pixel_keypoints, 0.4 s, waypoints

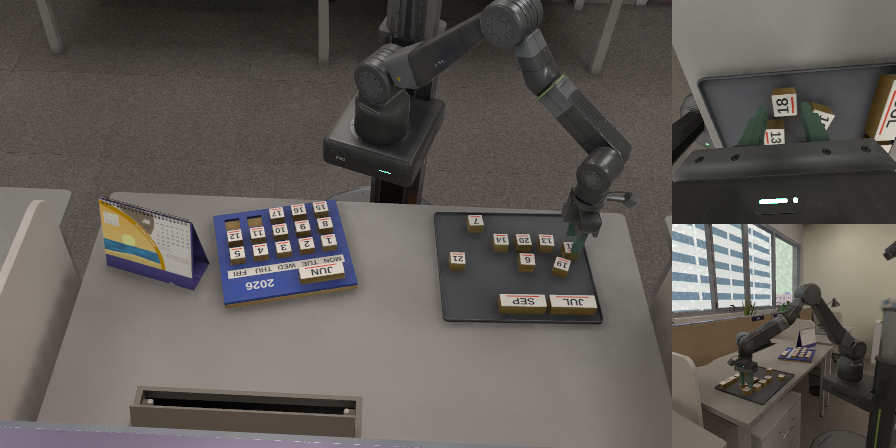R 548 37 1833, -1 66 75, 0 75 -66, 42. Base. Camera 1448, 1 -66 -75

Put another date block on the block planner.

R746479509731516508736547508 B500500500
